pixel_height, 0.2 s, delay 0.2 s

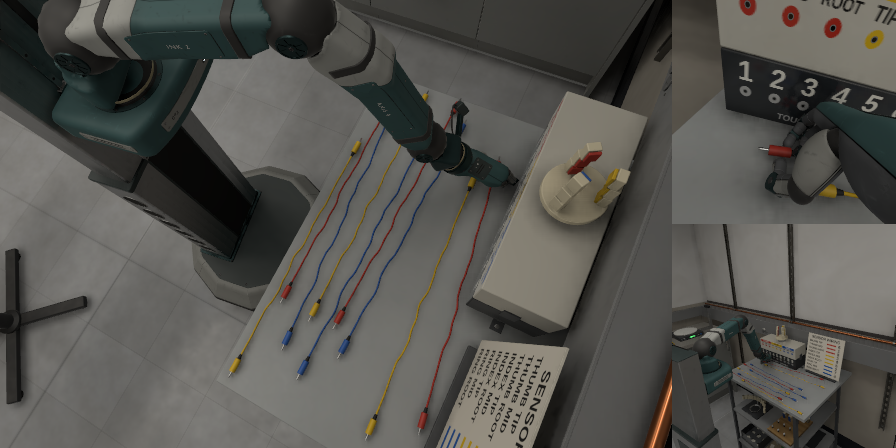R 221 949 420, 29 89 36, 77 0 -64, 9, tips 18 30 106, 18 65 108, 6 43 75. Base. Camera 945, -13 94 31, 99 13 0

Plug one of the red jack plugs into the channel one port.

R493169000500500500493t500505500i500495500m500500500 B500500500
